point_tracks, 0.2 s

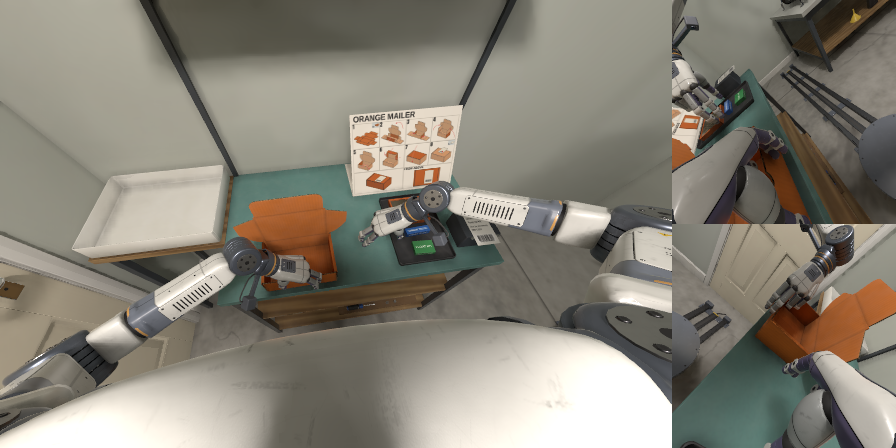R 142 48 701, -1 46 89, -99 13 -8, 96, tips 15 -12 123, 23 101 126, 6 106 125, -9 40 66, -22 39 60. L -108 182 670, 1 54 84, -100 7 -4, 80, tips 15 1 124, 24 -94 125, 6 -94 125, -10 -40 66, -21 -39 60. Base. Head -9 57. Camera 1568, 0 -54 -84
0: (389.1, 220.6, 0.594)
1: (398.2, 236.0, 0.706)
2: (362.1, 240.9, 0.696)
3: (0.015, -0.012, 0.123)
4: (0.023, 0.101, 0.126)
5: (0.006, 0.106, 0.125)
6: (-0.009, 0.040, 0.066)
7: (-0.022, 0.039, 0.060)
10: (292.4, 269.2, 0.569)
11: (282.2, 285.4, 0.668)
12: (315.8, 282.6, 0.672)
13: (0.015, 0.001, 0.124)
14: (0.024, -0.094, 0.125)
15: (0.006, -0.094, 0.125)
16: (-0.010, -0.040, 0.066)
17: (-0.021, -0.039, 0.060)
base: (0.000, 0.000, 0.000)
head: (-0.151, 1.001)

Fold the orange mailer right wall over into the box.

0: (400.3, 210.7, 0.622)
1: (407.2, 225.8, 0.735)
2: (372.7, 230.4, 0.726)
4: (0.023, 0.105, 0.125)
6: (-0.009, 0.040, 0.065)
7: (-0.021, 0.039, 0.059)
10: (294.1, 260.9, 0.581)
11: (283.8, 277.9, 0.680)
12: (316.8, 275.1, 0.685)
13: (0.015, 0.000, 0.124)
15: (0.006, -0.095, 0.125)
17: (-0.021, -0.040, 0.059)
head: (-0.150, 1.000)
